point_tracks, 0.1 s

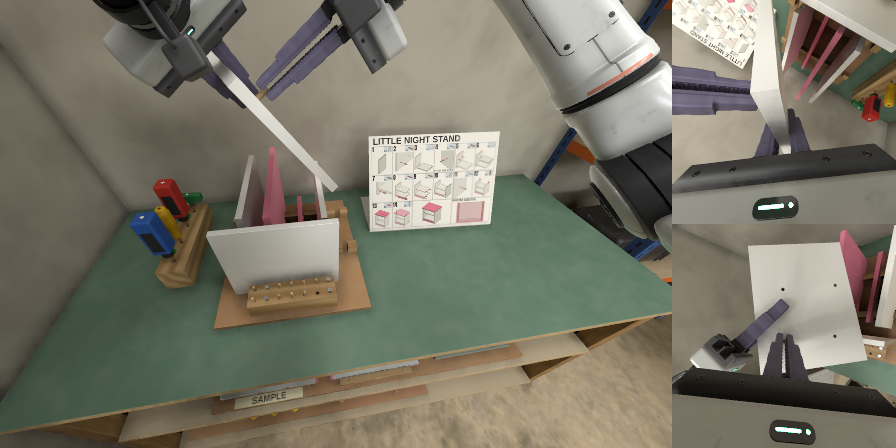R -88 -189 331, -79 37 49, 61 55 57, 6. L -146 -207 387, 9 -5 99, -72 69 10, 15. Base. Head 6 43. Camera 586, 0 -73 -69
0: (341.7, 13.6, 0.273)
1: (262.7, 74.7, 0.324)
2: (277.4, 91.6, 0.339)
10: (191.4, 38.7, 0.268)
11: (235.1, 99.9, 0.389)
12: (250.2, 83.6, 0.385)
base: (0.000, 0.000, 0.000)
head: (0.100, 0.758)

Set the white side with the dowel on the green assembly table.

0: (340.8, 14.0, 0.273)
1: (256.8, 69.5, 0.318)
2: (280.6, 96.9, 0.342)
10: (191.1, 36.0, 0.265)
11: (238.5, 94.2, 0.386)
12: (247.1, 84.6, 0.384)
